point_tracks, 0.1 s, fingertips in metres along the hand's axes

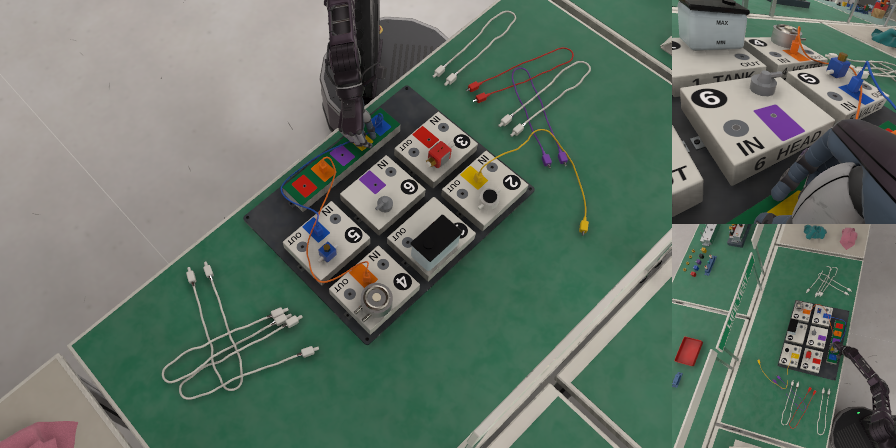R 81 -199 1690, 45 51 73, -30 86 -41, 6, tips 14 26 104, 13 52 105, 5 37 62, -8 33 56, -18 32 50. Base. Camera 1486, -5 -44 -90
0: (346.8, 107.4, 1.602)
1: (370.7, 134.6, 1.696)
2: (367.7, 143.5, 1.685)
3 thumb: (0.014, 0.026, 0.104)
4 index: (0.013, 0.052, 0.105)
5 middle: (0.005, 0.037, 0.062)
6 ring: (-0.008, 0.033, 0.056)
7 little: (-0.018, 0.032, 0.050)
base: (0.000, 0.000, 0.000)

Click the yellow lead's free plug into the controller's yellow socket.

0: (342.6, 107.0, 1.607)
1: (366.5, 133.9, 1.701)
2: (363.4, 143.0, 1.690)
3 thumb: (0.012, 0.026, 0.105)
4 index: (0.012, 0.053, 0.105)
7 little: (-0.018, 0.032, 0.051)
